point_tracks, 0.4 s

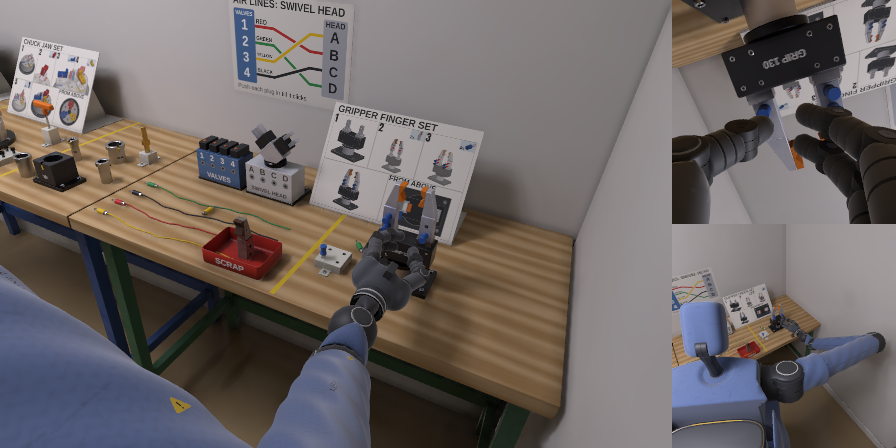R 135 50 915, 41 -43 80, -82 -55 13, 18, tips 0 -21 177, 15 19 178, -15 20 178. Base. Camera 673, 5 -84 -54
0: (382.3, 279.9, 0.820)
1: (410.1, 253.3, 0.913)
2: (394.1, 242.7, 0.918)
3: (0.000, -0.021, 0.177)
4: (0.015, 0.019, 0.178)
5: (-0.015, 0.020, 0.178)
base: (0.000, 0.000, 0.000)

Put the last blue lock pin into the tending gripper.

0: (363.8, 257.7, 0.814)
1: (391.4, 249.3, 0.918)
2: (376.0, 237.1, 0.927)
3: (0.000, -0.022, 0.177)
4: (0.015, 0.020, 0.178)
5: (-0.015, 0.021, 0.178)
base: (0.000, 0.000, 0.001)
